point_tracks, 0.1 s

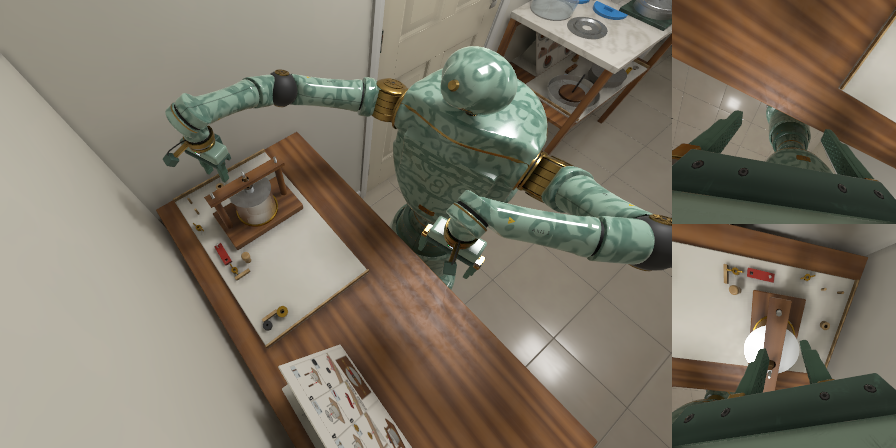R -325 -138 931, -1 47 88, -87 -44 22, 44. L 259 84 817, 3 49 87, -79 -52 32, 110. Base. Camera 1004, -2 -49 -87
0: (201.3, 142.3, 0.825)
1: (225.2, 177.1, 0.924)
2: (206.6, 167.5, 0.938)
10: (457.8, 235.0, 0.712)
11: (419.8, 243.4, 0.837)
12: (468.4, 273.4, 0.796)
base: (0.000, 0.000, 0.000)

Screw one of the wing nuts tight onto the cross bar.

0: (198.5, 143.5, 0.831)
1: (221.9, 175.7, 0.935)
2: (201.5, 171.1, 0.939)
10: (457.9, 235.0, 0.712)
11: (419.8, 243.3, 0.837)
12: (468.5, 273.4, 0.796)
